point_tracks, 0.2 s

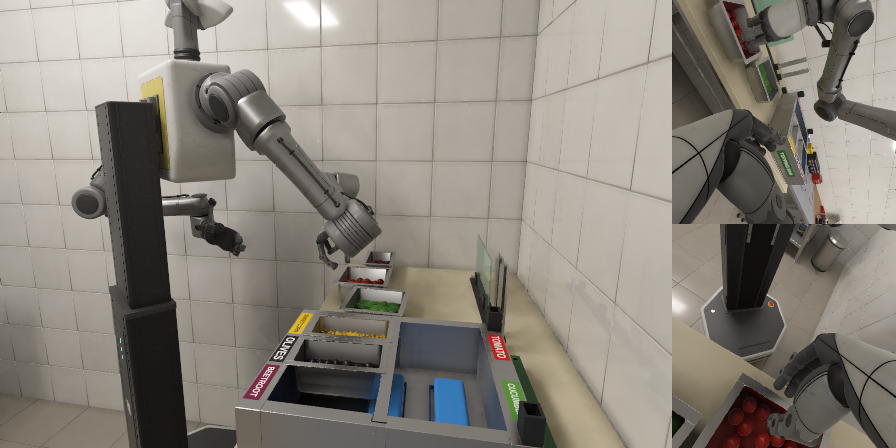R 13 115 1296, 42 91 7, -87 38 31, 28, tips 15 29 134, 26 73 136, 7 73 135, -11 43 71. L -331 30 1199, 3 -3 -100, -90 -43 -1, 104, tips 9 10 133, 25 -112 135, 6 -113 135, -11 -113 131. Base. Camera 490, -1 -98 -21
0: (322.8, 225.1, 1.287)
1: (346.0, 257.8, 1.288)
2: (332.3, 263.2, 1.303)
3: (0.015, 0.029, 0.134)
4: (0.026, 0.073, 0.136)
5: (0.007, 0.073, 0.135)
6: (-0.011, 0.043, 0.071)
10: (228.1, 233.9, 1.319)
11: (198.9, 224.3, 1.198)
12: (238.4, 243.1, 1.199)
13: (0.009, 0.010, 0.133)
14: (0.025, -0.112, 0.135)
15: (0.006, -0.113, 0.135)
16: (-0.011, -0.113, 0.131)
base: (0.000, 0.000, 0.000)

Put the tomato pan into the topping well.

0: (322.3, 227.1, 1.315)
1: (345.4, 258.7, 1.318)
2: (332.1, 264.2, 1.333)
3: (0.015, 0.028, 0.135)
4: (0.025, 0.073, 0.136)
5: (0.006, 0.073, 0.135)
10: (228.0, 233.9, 1.319)
11: (198.8, 224.3, 1.198)
12: (238.3, 243.1, 1.200)
